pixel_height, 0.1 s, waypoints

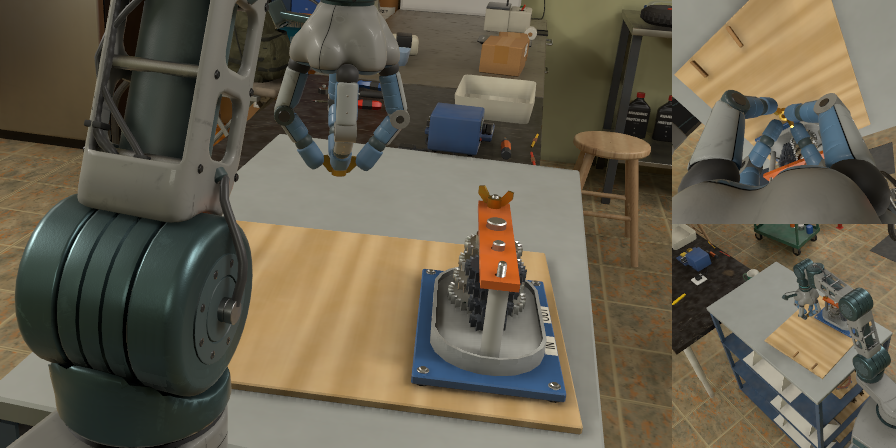R 17 269 828, 0 100 0, 100 0 6, 33, tips 0 -25 157, 14 0 152, 0 27 157, -15 0 153. Base. Camera 436, 2 39 92, 100 -5 0

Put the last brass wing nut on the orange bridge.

R389174167499480500486t500508497i500500500m500489495r500500500 B500500500
